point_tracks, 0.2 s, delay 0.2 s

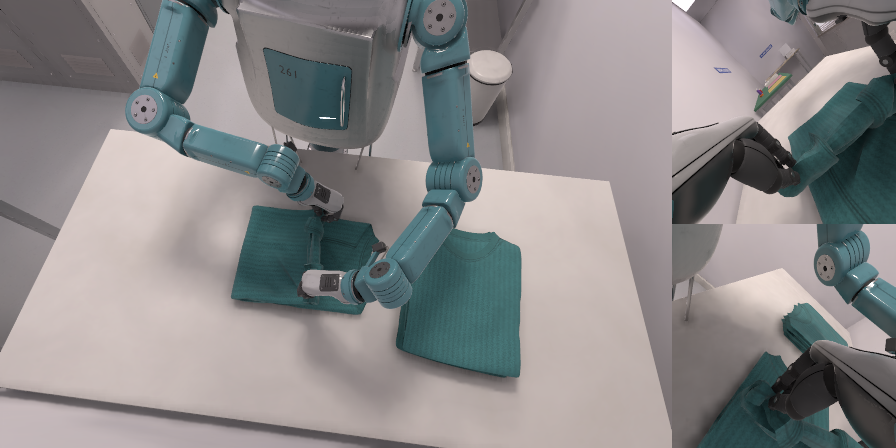R -28 -27 821, -10 37 92, 97 24 1, 0, tips 14 33 125, 21 47 125, 3 47 125. L -52 149 740, -23 37 90, 97 16 18, 0, tips 15 -34 125, 22 -50 126, 2 -48 126. Base. Camera 860, 1 -40 -92
0: (327.9, 190.1, 0.710)
1: (320.1, 211.3, 0.821)
2: (327.8, 213.1, 0.821)
3: (0.014, 0.033, 0.125)
4: (0.021, 0.047, 0.125)
5: (0.003, 0.047, 0.125)
10: (322.6, 276.1, 0.633)
11: (316.7, 288.6, 0.742)
12: (307.9, 287.5, 0.739)
13: (0.015, -0.034, 0.125)
14: (0.022, -0.050, 0.126)
15: (0.002, -0.048, 0.126)
base: (0.000, 0.000, 0.000)

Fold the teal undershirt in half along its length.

0: (336.3, 194.6, 0.726)
1: (327.1, 214.9, 0.836)
2: (334.7, 216.8, 0.837)
3: (0.018, 0.066, 0.111)
4: (0.018, 0.028, 0.115)
5: (0.005, 0.037, 0.119)
10: (332.9, 279.4, 0.650)
11: (324.6, 291.1, 0.759)
12: (316.3, 290.1, 0.755)
13: (0.019, -0.069, 0.110)
14: (0.018, -0.028, 0.115)
15: (0.005, -0.039, 0.120)
